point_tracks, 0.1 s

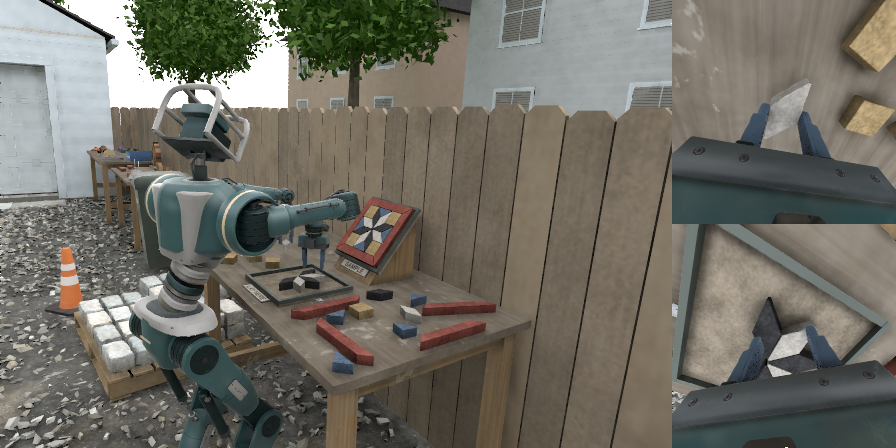R -86 159 1725, -3 97 23, 96 9 -27, 58. L -228 77 2038, -3 97 23, -90 8 -43, 40. Base. Camera 623, 3 -97 -23
0: (313.0, 234.1, 1.697)
1: (302.9, 263.2, 1.735)
2: (322.1, 265.5, 1.714)
10: (284.8, 214.0, 2.010)
11: (278.4, 240.5, 2.025)
12: (291.0, 239.3, 2.050)
base: (0.000, 0.000, 0.000)

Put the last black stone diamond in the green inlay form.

0: (324.8, 235.0, 1.670)
1: (314.9, 264.1, 1.714)
2: (333.4, 267.3, 1.683)
10: (286.4, 212.3, 1.960)
11: (280.5, 239.5, 1.975)
12: (292.0, 238.3, 1.999)
